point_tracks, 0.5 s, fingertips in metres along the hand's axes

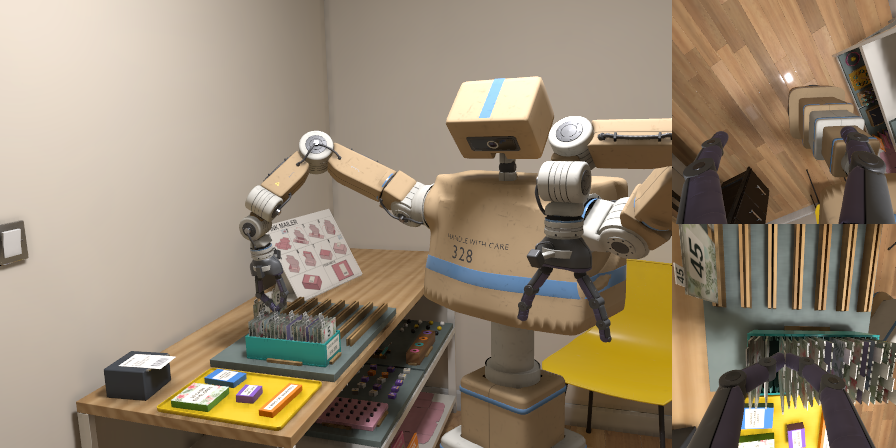R -164 225 1705, 19 94 28, 91 -7 -40, 0, tips 0 -5 145, 0 6 146. L 375 164 1042, 5 98 18, -64 -11 76, 126, tips 0 75 146, 0 -74 147. Base. Camera 659, -5 -98 -18
0: (264.6, 265.1, 1.671)
1: (271.3, 305.9, 1.709)
2: (277.8, 305.8, 1.701)
3 thumb: (0.000, -0.005, 0.145)
4 index: (0.000, 0.006, 0.146)
10: (562.3, 251.3, 1.021)
11: (522.9, 312.3, 1.098)
12: (603.7, 332.3, 0.987)
13 thumb: (0.000, 0.075, 0.146)
14 index: (0.000, -0.074, 0.147)
base: (0.000, 0.000, 0.000)

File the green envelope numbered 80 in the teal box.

0: (265.0, 268.3, 1.673)
1: (271.5, 309.1, 1.710)
2: (278.0, 309.0, 1.702)
3 thumb: (0.000, 0.013, 0.135)
4 index: (0.000, -0.022, 0.128)
10: (562.4, 251.3, 1.021)
11: (522.9, 312.3, 1.098)
12: (603.8, 332.3, 0.987)
